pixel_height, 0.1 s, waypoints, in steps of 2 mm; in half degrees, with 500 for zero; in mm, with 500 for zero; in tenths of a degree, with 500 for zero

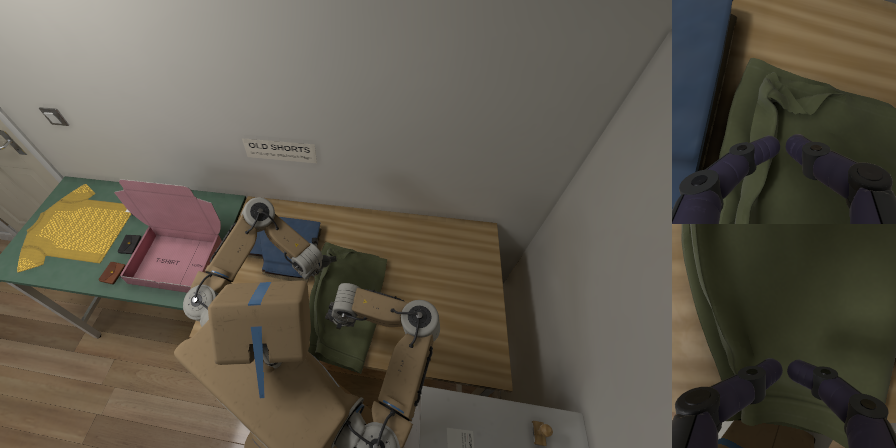R -47 1234 501, -11 97 22, 95 16 -26, 3, tips 0 -9 146, 0 10 147. L -95 1234 755, 23 78 58, 97 -23 -7, 4, tips 0 10 146, 0 -11 147. Base. Camera 2144, -4 80 60, 100 5 0

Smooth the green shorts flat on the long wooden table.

R349329441497500492497t500503500i500498500 L333263439509497516496t500497500i500503500 B500500500
